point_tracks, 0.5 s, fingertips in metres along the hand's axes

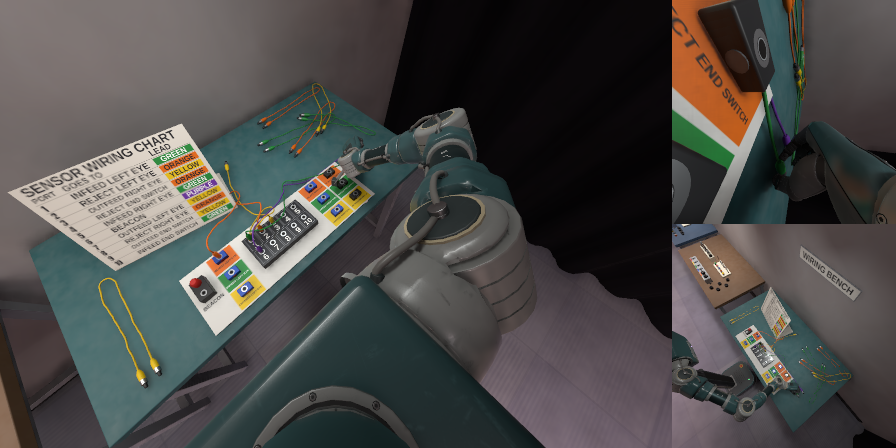R 102 -285 925, 60 -9 80, -54 -78 31, 9, tips 13 30 125, 15 64 126, 6 43 74, -10 41 66, -21 39 60. Base. Head -44 64. Camera 720, 0 -44 -90
0: (343.3, 148.3, 0.830)
1: (362.0, 155.9, 0.921)
2: (357.9, 151.0, 0.930)
3 thumb: (0.013, 0.030, 0.125)
4 index: (0.015, 0.064, 0.126)
5 middle: (0.006, 0.043, 0.074)
6 ring: (-0.010, 0.041, 0.066)
7 little: (-0.021, 0.039, 0.060)
base: (0.000, 0.000, 0.000)
head: (-0.770, 1.115)

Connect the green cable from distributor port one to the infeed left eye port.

0: (343.4, 148.4, 0.830)
1: (361.4, 155.2, 0.923)
2: (358.5, 151.8, 0.930)
3 thumb: (0.015, 0.040, 0.123)
4 index: (0.016, 0.055, 0.124)
6 ring: (-0.010, 0.041, 0.065)
7 little: (-0.021, 0.039, 0.059)
head: (-0.769, 1.114)
